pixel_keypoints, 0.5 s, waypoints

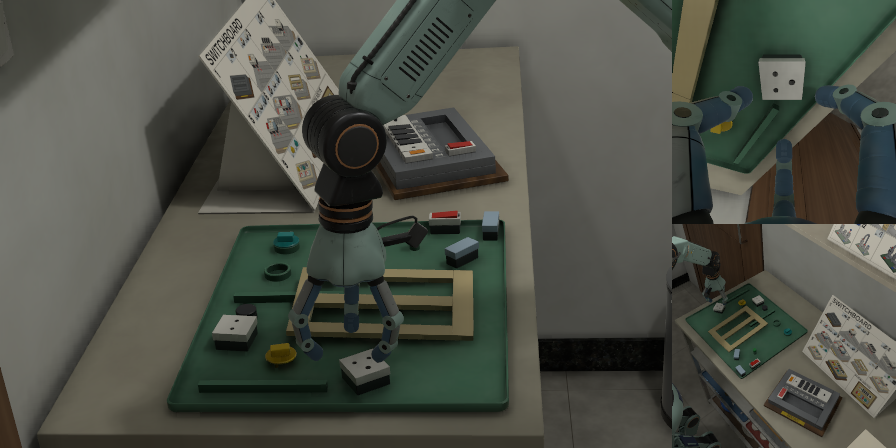R 15 134 1299, 3 91 41, -9 42 -91, 66, tips 0 -41 147, 35 20 147, -36 21 146. Base. Camera 770, -9 -89 -45

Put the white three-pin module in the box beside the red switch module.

R510564511515673509510727512t500500501i500500500m500499500 B500500500
